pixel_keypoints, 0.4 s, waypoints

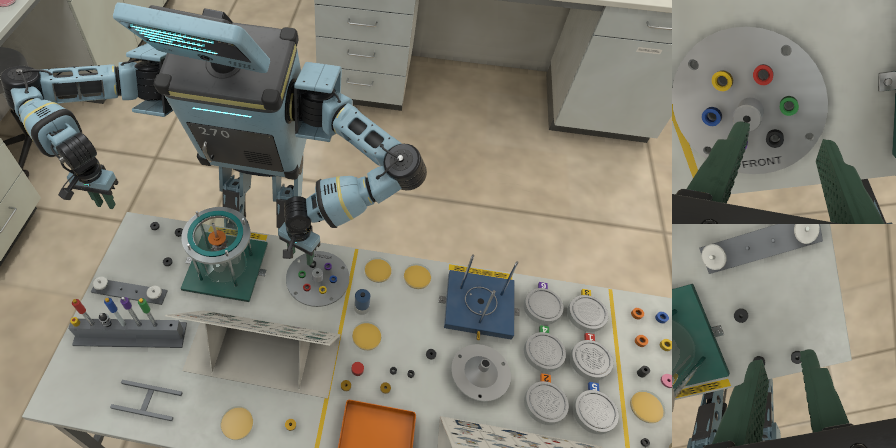R -639 -59 1561, 1 59 81, -98 -17 13, 26. L -103 95 1667, -1 59 81, -85 -43 31, 52. Base. Camera 1539, 0 -59 -81

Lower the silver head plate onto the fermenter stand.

R255425500 L480532538472557535491572536 B500500500
